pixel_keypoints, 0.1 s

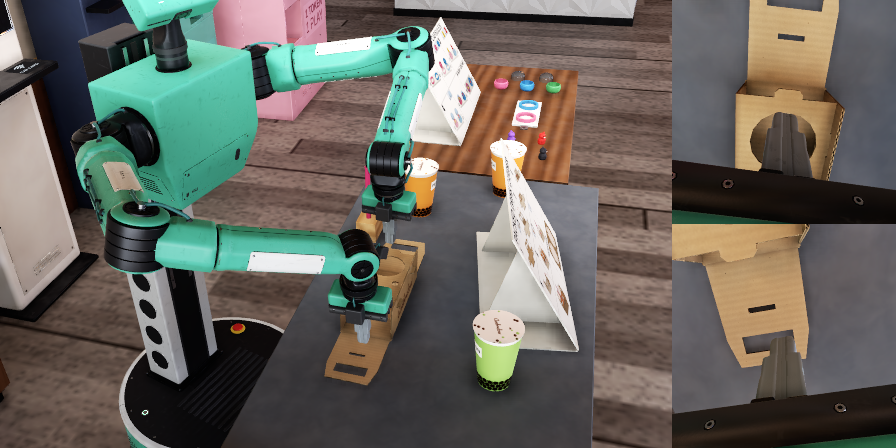R 53 215 1405, 9 77 63, 95 13 -29, 0. L 123 29 1635, 8 78 61, 92 18 -35, 0. Base. Camera 1028, -5 -84 -54

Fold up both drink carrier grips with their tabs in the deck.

R510619496507690489517693489 L558440525564503527556501526 B500500500
